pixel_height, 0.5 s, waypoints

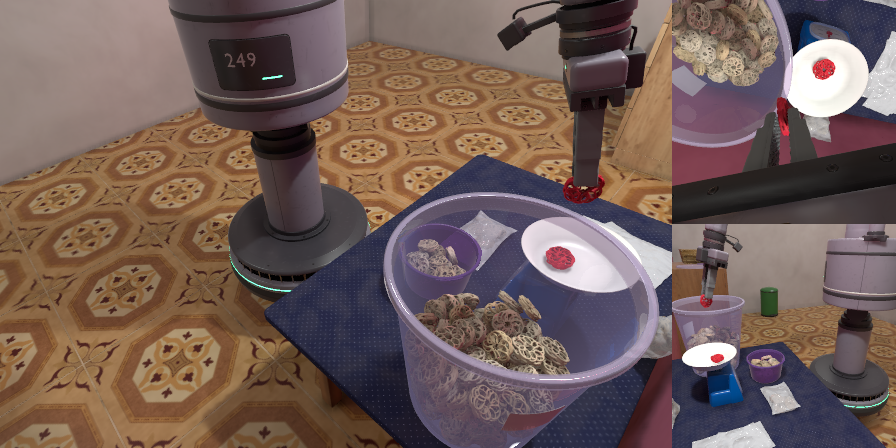R 287 291 417, 17 97 -18, 36 11 93, 13. Camera 654, -5 65 76, 100 7 0

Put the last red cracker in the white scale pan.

R590190286502499497497
